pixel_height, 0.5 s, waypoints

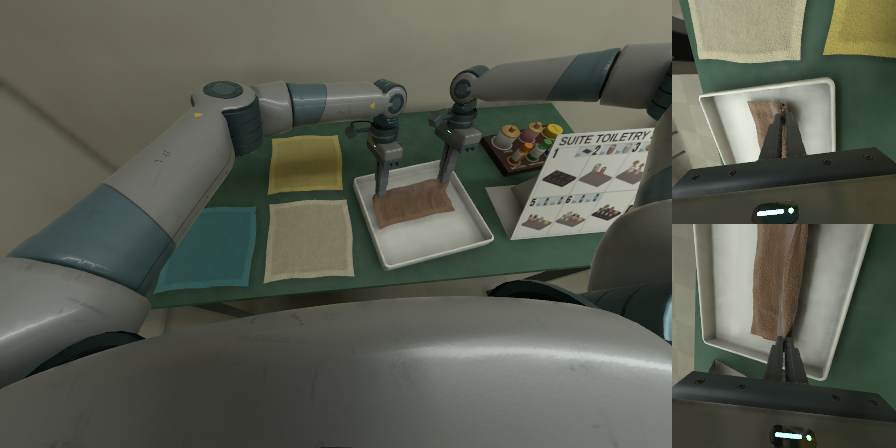R 336 591 459, 7 94 -32, -23 33 92, 5. L 135 591 408, 8 94 -32, -23 33 91, 7. Base. Head -7 63. Camera 649, 0 89 45, 100 0 0

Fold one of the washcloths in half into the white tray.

R436175031496500498499 L375189030496500499498 B500500500
